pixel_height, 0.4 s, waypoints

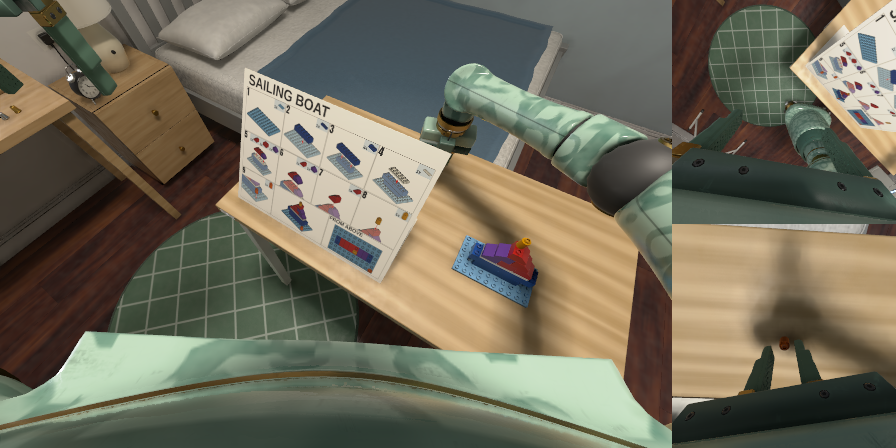R 241 517 447, 0 100 -1, 96 0 -29, 30. L -336 182 292, 0 100 0, 100 0 -5, 110. Base. Camera 562, -2 88 47, 100 2 0

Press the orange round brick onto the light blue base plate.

R430171021 L052080379 B500500500
